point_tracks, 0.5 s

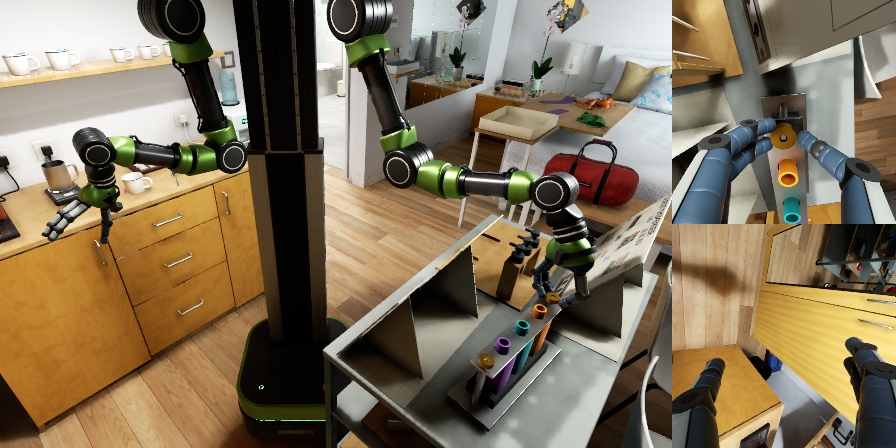R -644 31 988, -44 90 2, -29 -12 -95, 126, tips 0 -75 146, 12 74 147, -12 74 147. L 475 156 857, 0 85 53, 48 46 -74, 24, tips 0 23 145, 12 -17 147, -12 -19 146. Base. Camera 744, 0 -85 -53
0: (99.4, 192.3, 0.986)
1: (103.4, 237.7, 1.057)
2: (50.3, 232.2, 0.918)
3: (0.000, -0.075, 0.146)
4: (0.012, 0.074, 0.147)
5: (-0.012, 0.074, 0.147)
10: (570.3, 249.9, 0.794)
11: (562.2, 300.7, 0.841)
12: (544.2, 288.6, 0.874)
13: (0.000, 0.023, 0.145)
14: (0.012, -0.017, 0.147)
15: (-0.012, -0.019, 0.146)
base: (0.000, 0.000, 0.000)

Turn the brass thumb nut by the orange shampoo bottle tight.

0: (99.6, 192.1, 0.985)
1: (103.6, 237.6, 1.057)
2: (50.5, 232.1, 0.918)
10: (569.8, 250.0, 0.794)
11: (552.1, 297.6, 0.850)
12: (553.2, 291.7, 0.866)
13: (0.000, 0.001, 0.135)
14: (0.012, 0.001, 0.139)
15: (-0.012, -0.001, 0.140)
